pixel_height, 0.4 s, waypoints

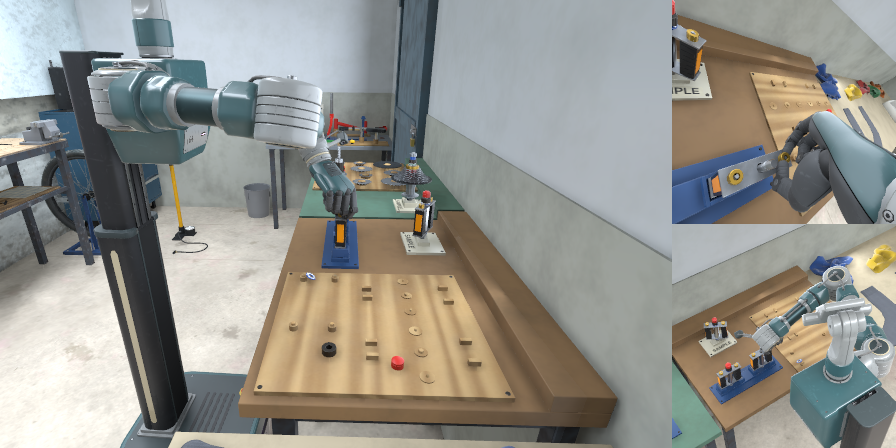R 12 336 843, 1 100 0, 66 0 -75, 0, tips 18 35 106, 18 58 108, 7 44 65, -10 41 58, -21 40 52. Base. Camera 440, 0 38 92, 100 -1 0

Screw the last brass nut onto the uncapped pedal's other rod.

R339217105499492501499t500503499i500497499m500501498r499501499l500500500 B500500500
